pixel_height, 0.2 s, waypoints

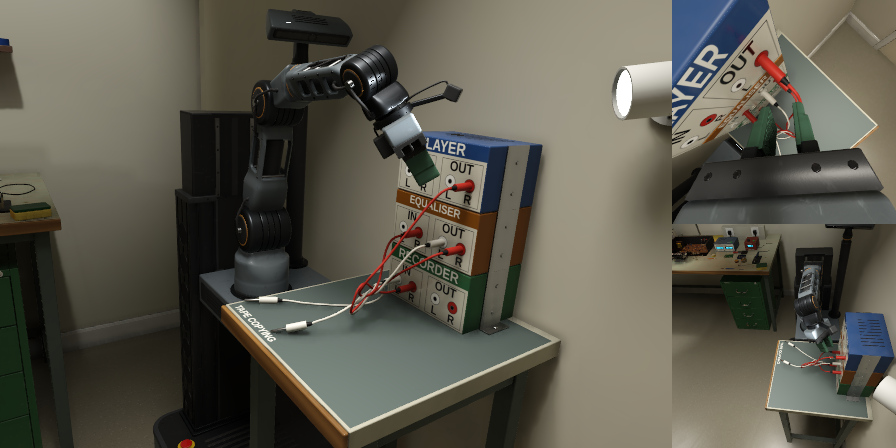R 159 136 802, 57 82 -3, -5 -1 -100, 24. Base. Camera 431, 2 28 96, 100 -6 0

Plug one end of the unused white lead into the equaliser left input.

R413178283501533501500 B500500500
